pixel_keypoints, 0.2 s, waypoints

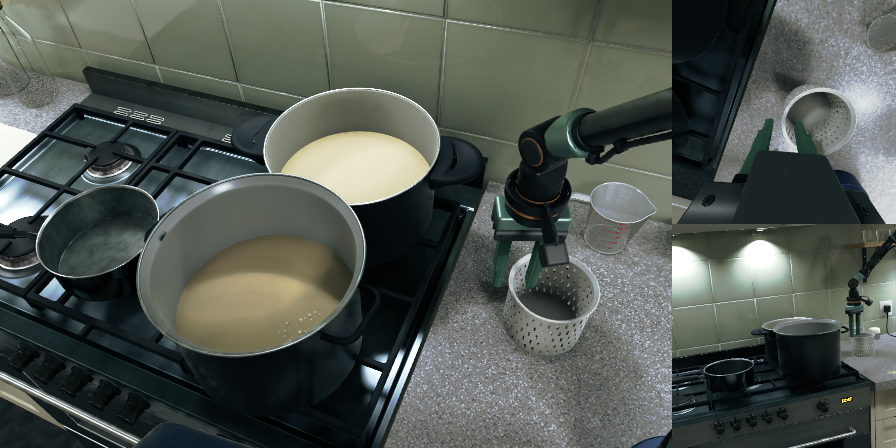R 236 70 764, 8 65 75, 99 1 -11, 31. Camera 751, -8 -66 -75

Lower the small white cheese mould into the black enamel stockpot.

R687504523654590520690590521
